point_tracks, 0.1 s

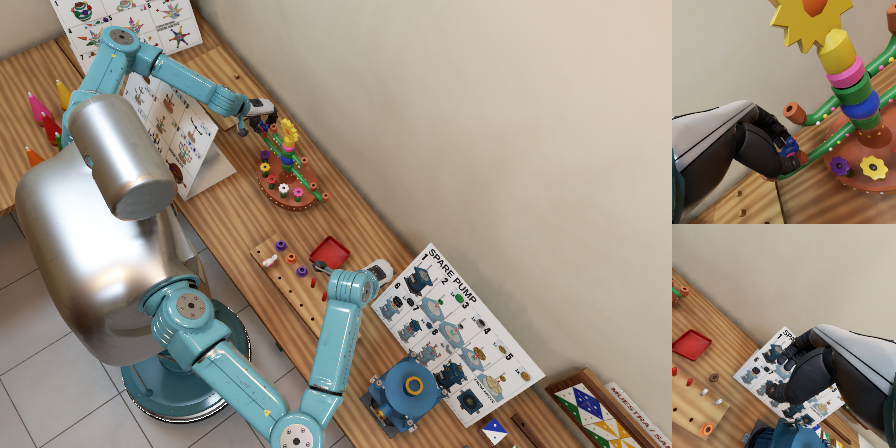R 77 142 1246, -10 45 89, 77 -54 35, 34, tips 15 22 124, 21 71 125, 4 71 126. L -217 -295 1652, -4 41 91, -78 56 -29, 25, tips 14 -27 124, 21 -67 125, 4 -67 126. Base. Camera 1532, 10 -45 -89
0: (377.7, 265.5, 1.139)
1: (359.9, 292.2, 1.236)
2: (377.5, 278.6, 1.255)
3: (0.015, 0.022, 0.124)
4: (0.021, 0.071, 0.125)
5: (0.004, 0.071, 0.126)
10: (260.0, 101.1, 1.542)
11: (257.2, 129.2, 1.645)
12: (269.2, 121.7, 1.658)
13: (0.014, -0.027, 0.124)
14: (0.021, -0.067, 0.125)
15: (0.004, -0.067, 0.126)
base: (0.000, 0.000, 0.000)

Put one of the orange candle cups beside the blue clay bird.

0: (377.7, 265.5, 1.139)
1: (359.8, 292.3, 1.236)
2: (377.6, 278.5, 1.255)
4: (0.021, 0.070, 0.125)
10: (260.0, 101.1, 1.542)
11: (256.7, 129.5, 1.645)
12: (269.7, 121.4, 1.659)
13: (0.015, -0.026, 0.124)
14: (0.021, -0.068, 0.125)
15: (0.004, -0.069, 0.126)
